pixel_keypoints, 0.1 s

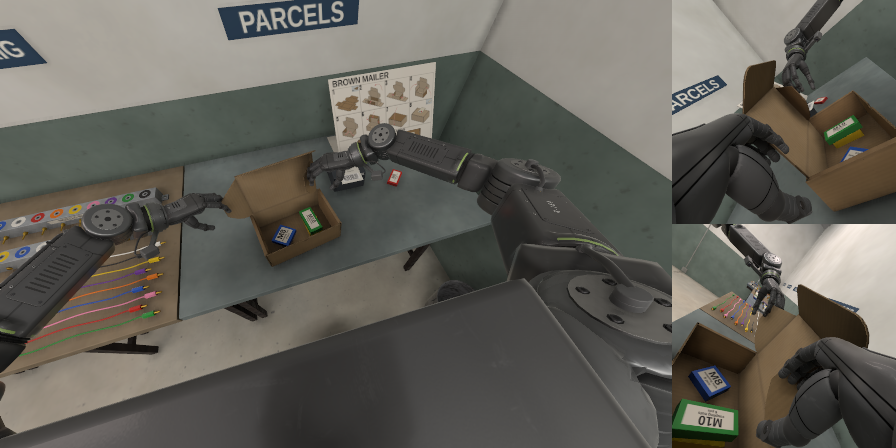R -39 -114 644, -41 55 72, -91 -18 -38, 49, tips 13 9 104, 18 70 105, 3 72 105, -11 70 102, -23 73 92. L -307 -15 585, 34 27 90, -66 75 3, 49, tips 12 -9 105, 17 -71 105, 2 -70 105, -11 -71 102, -23 -73 92. Base. Head -16 58. Camera 662, 0 -52 -85

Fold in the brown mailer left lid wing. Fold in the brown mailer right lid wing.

R504376515499435503474420513t500499500i500501500m500503500r500502499l500500500 L339452508377498498393460509t500501500i497505500m508486499r500500500l500500500 B500500500
